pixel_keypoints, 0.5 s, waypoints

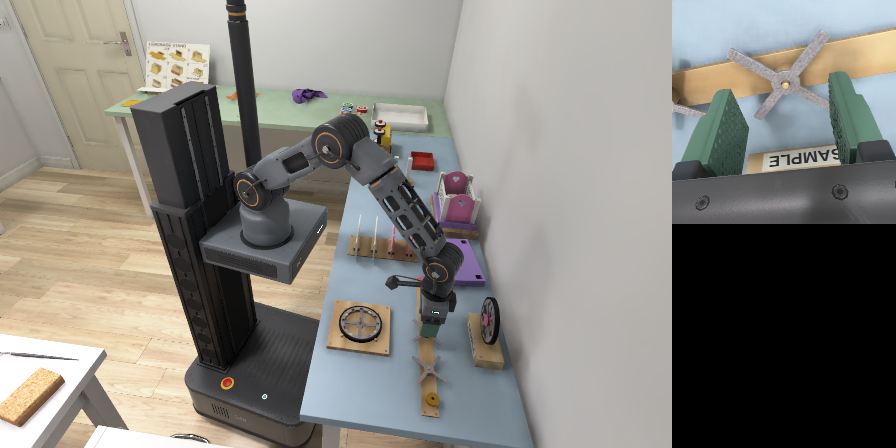R 222 235 915, -3 81 59, 16 -58 80, 57. Base. Camera 785, 2 -81 -59

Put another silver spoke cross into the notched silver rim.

R599604520591674520589637518 B500500500
